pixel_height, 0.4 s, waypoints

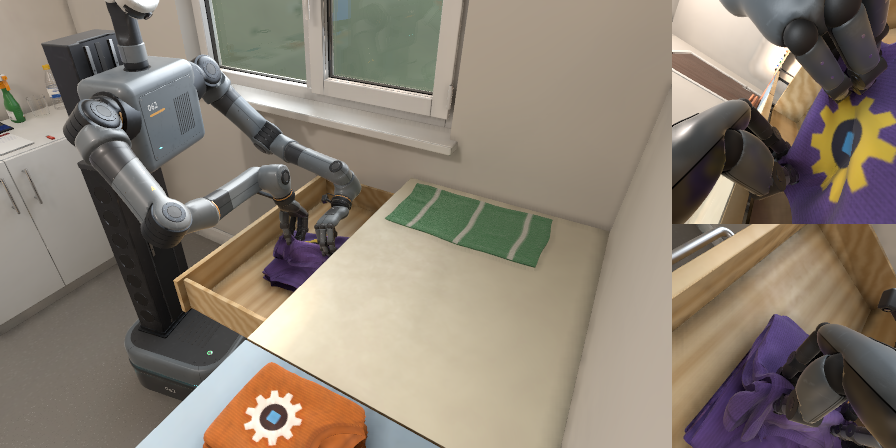R -153 816 1097, -5 89 -45, 51 41 76, 5, tips 10 28 123, 24 48 124, 6 52 127, -13 49 122. L -39 816 1036, 3 87 -50, 55 40 73, 4, tips 17 -31 124, 24 -52 125, 6 -51 126, -13 -48 121. Base. Camera 911, -1 57 82, 100 2 0

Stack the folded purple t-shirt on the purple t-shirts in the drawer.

R289241089500500500495t511543481i498476487m500484491r500498500 L325253088501500500496t506459480i498526487m500516491r500500499 B500500500
